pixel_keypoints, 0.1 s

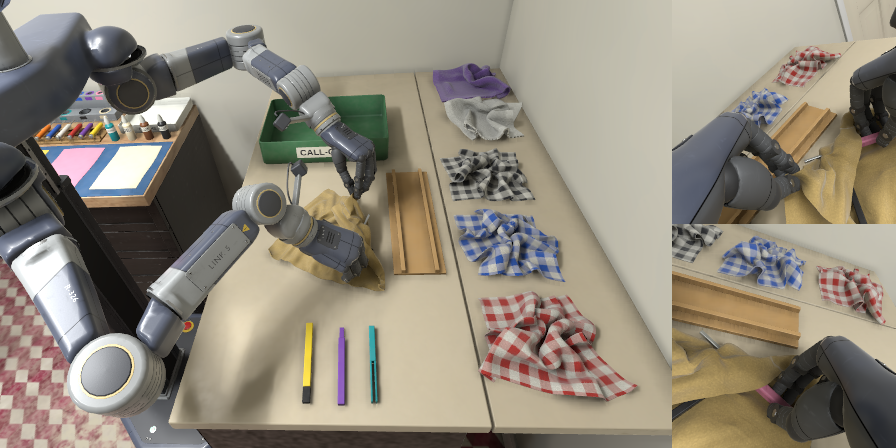R 22 69 817, 15 46 87, 96 15 -25, 6, tips 16 37 124, 21 59 126, 4 57 125, -13 53 121, -28 54 109. L 42 -70 862, 15 86 48, -83 -16 54, 0, tips 17 -40 125, 23 -53 127, 8 -50 126, -12 -47 122, -27 -49 109. Base. Camera 641, -7 -72 -70

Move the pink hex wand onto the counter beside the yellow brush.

R501509498505550497515553499t500510497i500493498m500496499r501499499l500500500 L511365500514447502524449498t504460477i496526487m497511494r500499499l500500500
